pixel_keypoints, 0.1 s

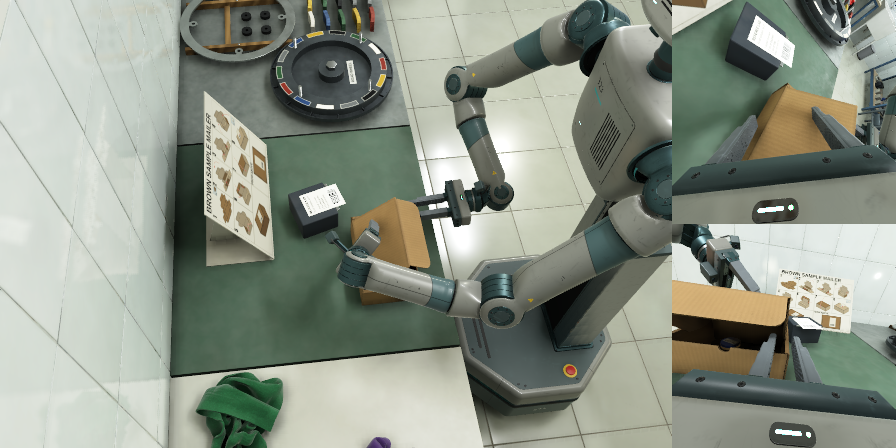R 199 -37 1766, -99 16 3, -11 -84 54, 30. L 69 44 1707, 9 -23 97, 58 -78 -24, 102. Base. Camera 2399, 0 -53 -85

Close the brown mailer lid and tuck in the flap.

R629468498588489498585467497 L522541500537497500511549500 B500500500
